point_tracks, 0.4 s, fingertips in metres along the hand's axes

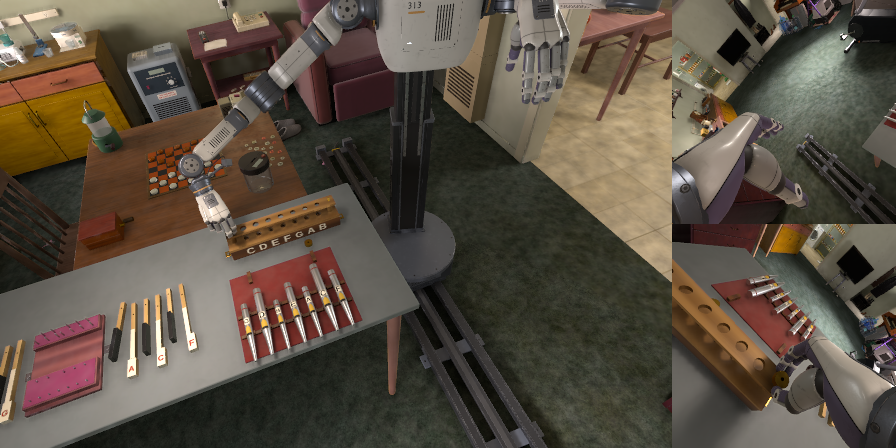R -341 14 1252, 9 67 74, 55 58 -60, 22, tips 16 29 124, 23 65 125, 6 66 125, -10 40 65, -21 39 59. L 344 -269 739, 10 67 74, -1 -74 67, 96, tips 15 12 123, 21 -106 124, 4 -106 125, -13 -107 122, -28 -104 102. Base. Camera 1816, -10 -67 -74
0: (215.5, 200.7, 1.163)
1: (225.0, 223.7, 1.264)
2: (230.0, 231.5, 1.239)
3 thumb: (0.016, 0.029, 0.124)
4 index: (0.023, 0.065, 0.125)
5 middle: (0.006, 0.066, 0.125)
6 ring: (-0.010, 0.040, 0.065)
7 little: (-0.021, 0.039, 0.059)
10: (536.9, 11.2, 0.651)
11: (509.5, 64.6, 0.778)
12: (529.2, 95.6, 0.700)
13 thumb: (0.015, 0.012, 0.123)
14 index: (0.021, -0.106, 0.124)
15 middle: (0.004, -0.106, 0.125)
16 ring: (-0.013, -0.107, 0.122)
17 little: (-0.028, -0.104, 0.102)
base: (0.000, 0.000, 0.000)

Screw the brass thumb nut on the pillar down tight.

0: (215.4, 200.5, 1.163)
1: (226.0, 225.2, 1.259)
2: (228.6, 229.5, 1.245)
3 thumb: (0.019, 0.064, 0.108)
4 index: (0.021, 0.050, 0.119)
5 middle: (0.005, 0.050, 0.117)
6 ring: (-0.010, 0.041, 0.063)
7 little: (-0.021, 0.039, 0.057)
10: (537.1, 10.6, 0.651)
11: (509.7, 64.2, 0.779)
12: (529.3, 95.1, 0.701)
